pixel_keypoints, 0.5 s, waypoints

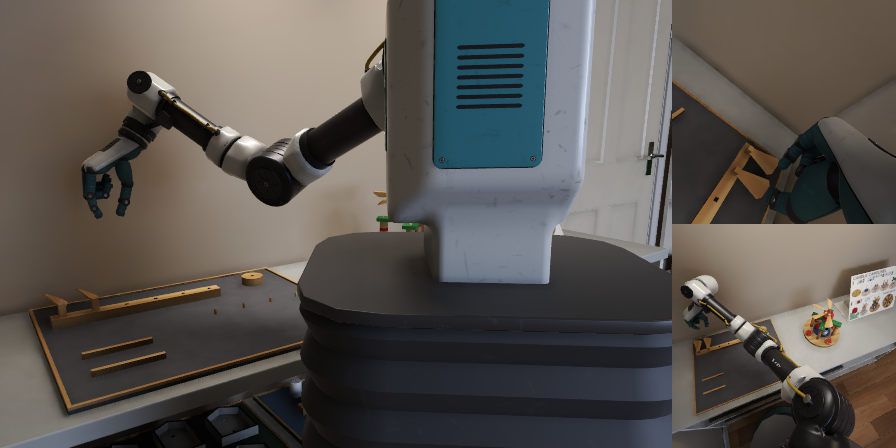R -428 -26 1020, -1 98 19, -79 11 -60, 13, tips 14 28 125, 15 66 126, 6 44 74, -10 41 66, -21 39 59. Base. Camera 1205, 0 -98 -20

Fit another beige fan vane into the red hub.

R252502494266595490250598494t500501500i500500500m500500500r500500500l500500499 B500500500
